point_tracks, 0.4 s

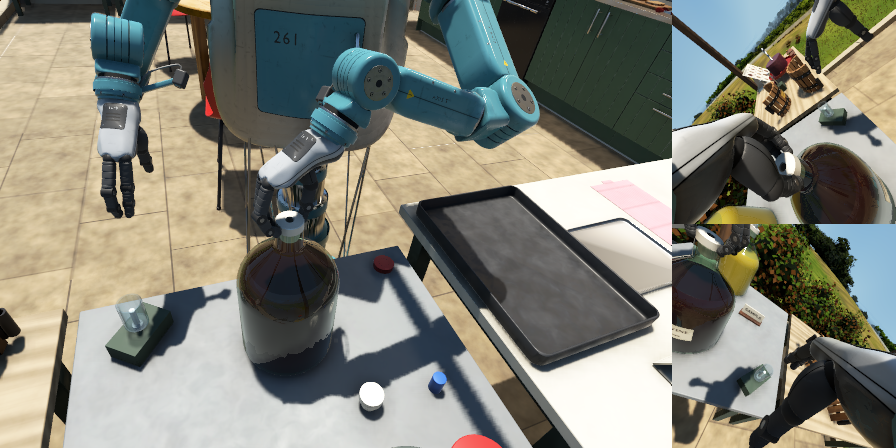R -329 -61 647, -10 73 68, 4 68 -73, 96, tips 15 -12 123, 21 106 124, 4 106 125. L -72 -6 568, -8 79 61, 81 -31 50, 32, tips 15 -21 124, 22 -66 125, 4 -69 125. Base. Camera 671, 9 -75 -66
0: (115.6, 120.4, 0.565)
1: (147.4, 165.9, 0.689)
2: (123.8, 209.1, 0.604)
3: (0.015, -0.012, 0.123)
4: (0.021, 0.106, 0.124)
5: (0.004, 0.106, 0.125)
10: (285.8, 143.8, 0.495)
11: (300.7, 213.8, 0.581)
12: (269.8, 224.5, 0.555)
13: (0.015, -0.021, 0.124)
14: (0.022, -0.066, 0.125)
15: (0.004, -0.069, 0.125)
base: (0.000, 0.000, 0.000)

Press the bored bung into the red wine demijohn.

0: (115.0, 120.9, 0.564)
1: (146.9, 166.4, 0.688)
2: (123.2, 209.8, 0.603)
10: (285.4, 142.9, 0.492)
11: (296.6, 214.2, 0.576)
12: (274.8, 222.0, 0.558)
13: (0.019, -0.057, 0.112)
14: (0.020, -0.046, 0.118)
15: (0.005, -0.057, 0.121)
